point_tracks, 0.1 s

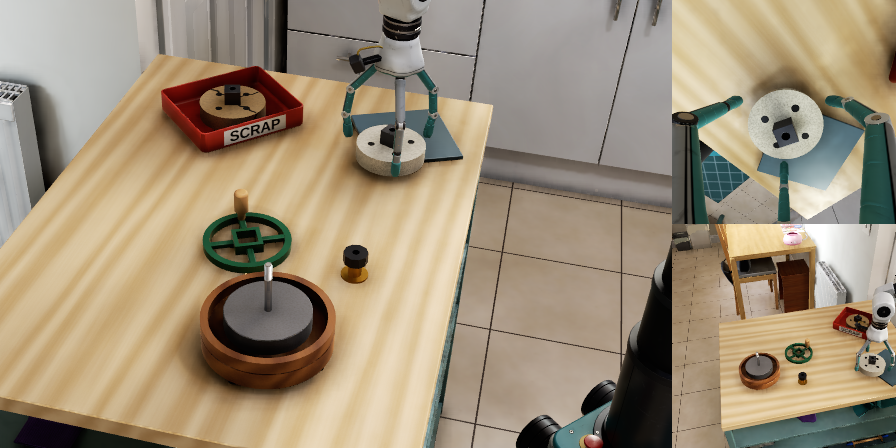R 91 -134 1665, -5 80 60, -6 -61 79, 140, tips 0 -76 199, 66 38 200, -66 38 200. Base. Camera 932, 4 -80 -60
0: (395.7, 79.2, 1.592)
1: (394.7, 169.8, 1.601)
2: (385.0, 117.7, 1.728)
3: (0.000, -0.076, 0.199)
4: (0.066, 0.038, 0.200)
5: (-0.066, 0.038, 0.200)
base: (0.000, 0.000, 0.000)

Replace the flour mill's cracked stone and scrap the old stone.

0: (395.8, 85.5, 1.599)
1: (394.7, 175.8, 1.608)
2: (384.9, 123.3, 1.735)
3: (0.000, -0.077, 0.199)
4: (0.067, 0.039, 0.200)
5: (-0.067, 0.038, 0.200)
